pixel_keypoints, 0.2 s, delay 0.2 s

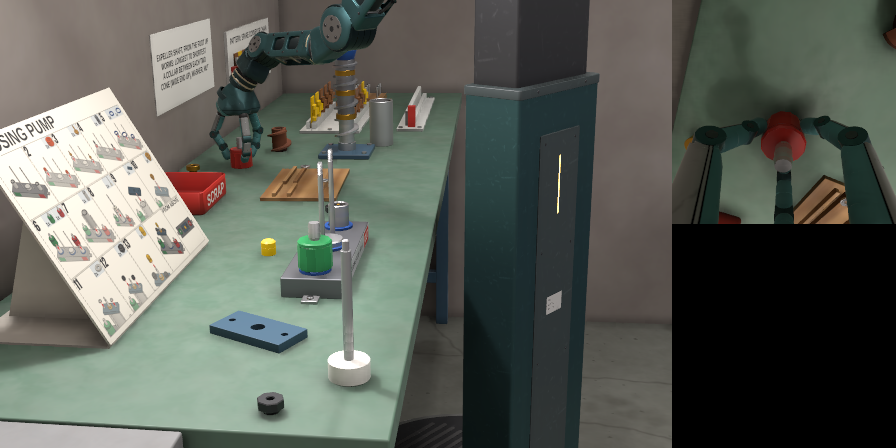R -215 -160 2071, 3 95 30, 98 2 -17, 45, tips 0 -31 152, 26 15 152, -26 15 152. Base. Camera 477, -3 -96 -29

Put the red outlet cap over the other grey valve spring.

R402308498394387498415387499t500516494i480489491m519489492 B500500500
